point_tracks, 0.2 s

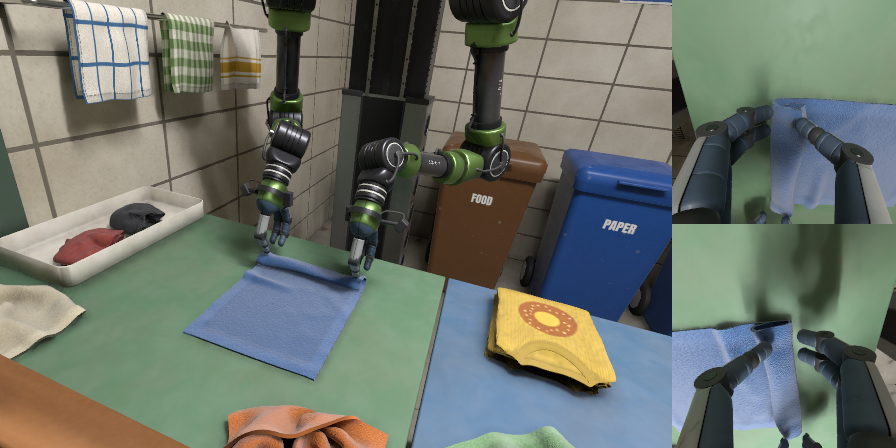R -147 44 871, -9 90 42, 36 -36 86, 27, tips 0 -22 145, 12 23 146, -12 22 146. L 50 92 810, -9 90 42, -36 36 -86, 25, tips 0 21 145, 12 -20 146, -12 -22 146. Base. Camera 1273, 8 -90 -43
0: (272.1, 193.0, 0.821)
1: (265.8, 246.2, 0.850)
2: (276.2, 237.9, 0.891)
3: (0.000, -0.022, 0.145)
4: (0.012, 0.023, 0.146)
5: (-0.012, 0.022, 0.146)
10: (365.2, 214.6, 0.760)
11: (355.2, 270.8, 0.791)
12: (361.7, 261.2, 0.829)
13: (0.000, 0.021, 0.145)
14: (0.012, -0.020, 0.146)
15: (-0.012, -0.022, 0.146)
base: (0.000, 0.000, 0.000)

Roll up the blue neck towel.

0: (274.8, 196.9, 0.838)
1: (266.9, 249.6, 0.860)
2: (276.6, 242.9, 0.900)
3: (0.000, -0.021, 0.145)
4: (0.012, 0.021, 0.146)
5: (-0.012, 0.021, 0.146)
10: (366.4, 218.3, 0.778)
11: (355.1, 274.7, 0.798)
12: (361.6, 265.9, 0.840)
13: (0.000, 0.023, 0.145)
14: (0.012, -0.022, 0.147)
15: (-0.012, -0.021, 0.146)
